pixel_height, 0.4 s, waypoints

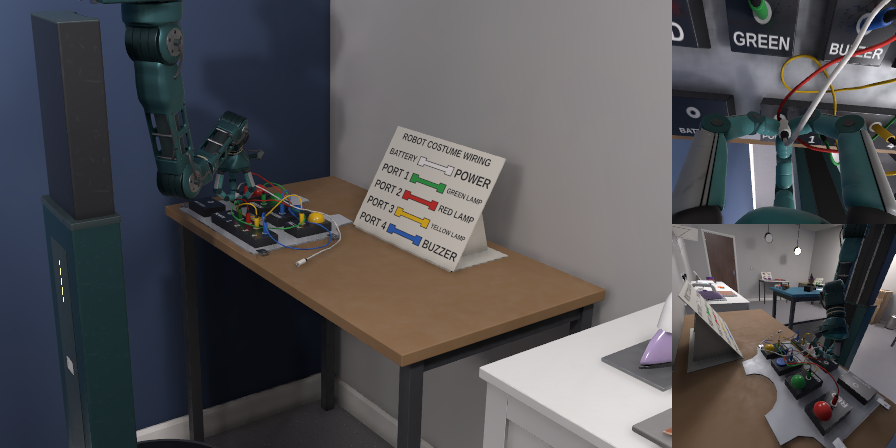R -278 760 2378, 0 100 0, 16 0 -99, 6, tips 0 -14 137, 12 7 138, -6 3 132. Base. Camera 825, 0 33 94, 100 0 0

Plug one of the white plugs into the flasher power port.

R229202064500473500494t500506496i491495493m501500500 B500500500
